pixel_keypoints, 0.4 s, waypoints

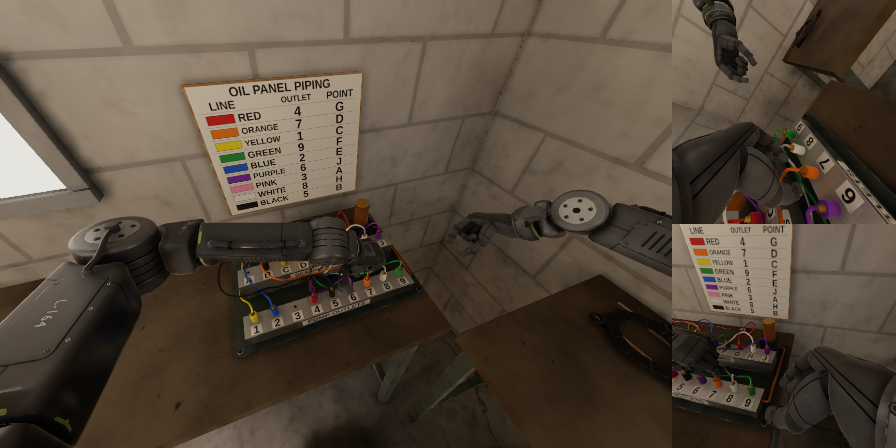R 264 48 529, -57 72 39, -21 -59 78, 16, tips 13 19 104, 13 59 105, 5 36 63, -8 33 56, -18 33 50. L 71 111 574, -5 55 84, -94 27 -23, 17, tips 13 -19 104, 13 -61 105, 5 -36 64, -8 -34 57, -18 -32 50. Base. Head 0 42. Camera 569, 0 -74 -67

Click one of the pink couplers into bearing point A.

R665470500626542495614523505t500500500i500500500m500500499r500500500l500501501 L503456511502515497511505501t500500500i500500500m500500499r500500499l500500500 B500500500
